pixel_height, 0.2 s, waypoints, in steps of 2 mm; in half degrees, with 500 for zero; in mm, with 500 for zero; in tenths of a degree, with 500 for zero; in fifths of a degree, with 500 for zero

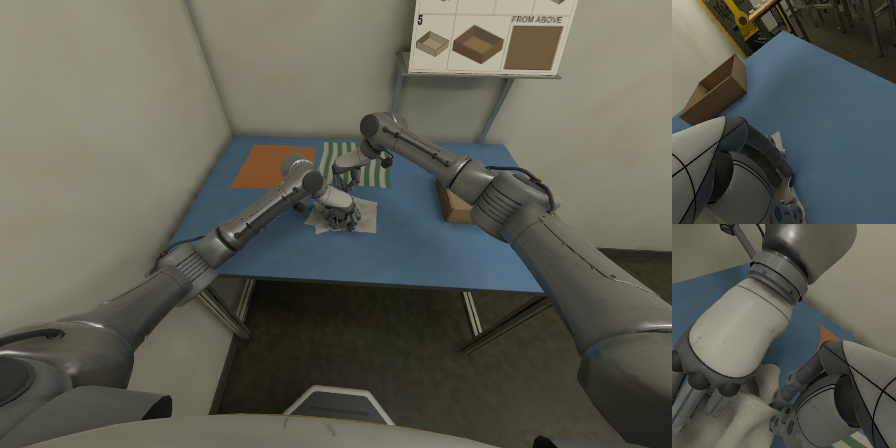R 30 541 588, 0 100 -2, -100 0 8, 0, tips 18 47 132, 26 59 136, 6 43 131, -11 51 132. L 13 599 491, 0 100 1, -100 0 0, 29, tips 16 -34 134, 24 -81 135, 7 -79 135, -12 -52 132. Base. Head 5 50. Camera 1415, 0 77 64, 100 0 0

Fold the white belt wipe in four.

R344190437t504532483i494476488m499497498r500500500 L338226407500500501496t500496500i501500500m499501500r500499500 B500500500
